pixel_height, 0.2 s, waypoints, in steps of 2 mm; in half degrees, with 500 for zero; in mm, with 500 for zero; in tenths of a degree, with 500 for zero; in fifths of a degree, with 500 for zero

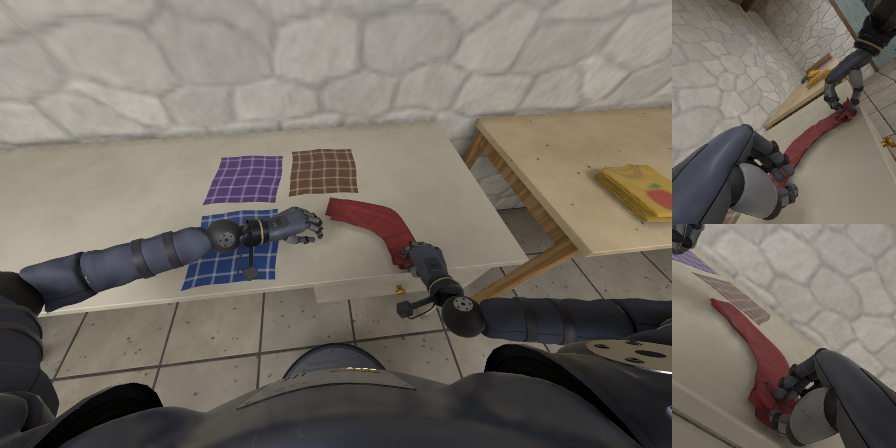R 199 570 278, -6 89 45, -12 -45 88, 13, tips 15 32 124, 21 60 126, 4 61 125, -12 60 122, -28 62 110. L -58 517 320, 48 85 22, -77 53 -36, 8, tips 15 -35 124, 21 -58 125, 4 -58 125, -12 -59 122, -28 -61 109. Base. Head -5 55. Camera 1394, 0 82 57, 100 0 0

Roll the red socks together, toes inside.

R407260412489502499487t503525491i499485495m500493497r500494500l500494500 L314236439500499500500t500500500m500500500l500500500 B500500501 E502500
